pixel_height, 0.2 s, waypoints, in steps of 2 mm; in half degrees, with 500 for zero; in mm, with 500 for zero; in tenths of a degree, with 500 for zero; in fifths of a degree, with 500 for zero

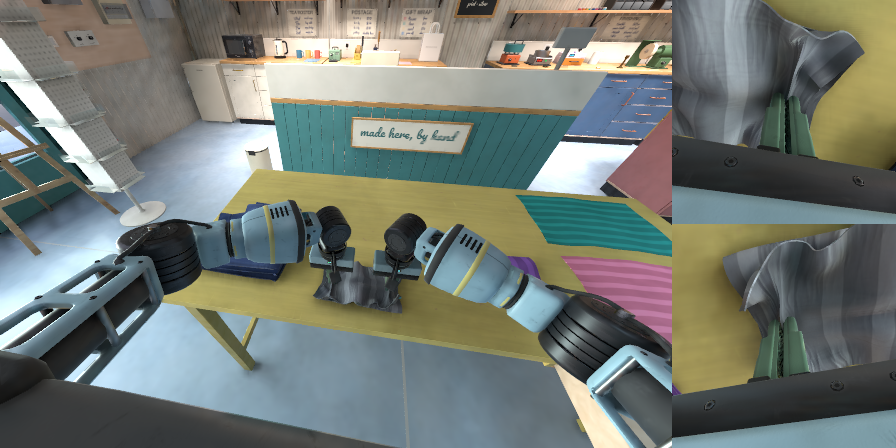R 151 553 341, 0 100 0, -99 0 15, 2. L -8 554 365, 0 100 0, -99 0 15, 2. Base. Head 9 43. Camera 1369, 0 68 73, 100 0 0

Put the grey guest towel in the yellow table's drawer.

R389286406500500500511 L332278406500500500511 B500500500
